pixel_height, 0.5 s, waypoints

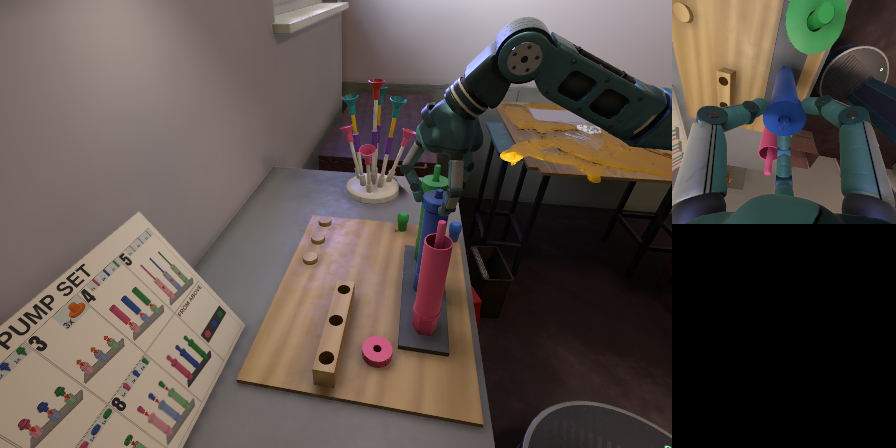R 167 312 529, -1 100 -1, 90 1 -43, 45, tips 0 -30 152, 27 16 152, -26 15 152. Base. Camera 549, -1 56 83, 100 2 0

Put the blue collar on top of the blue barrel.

R437204223501509499485t500509497i488495496m512492495 B500500500
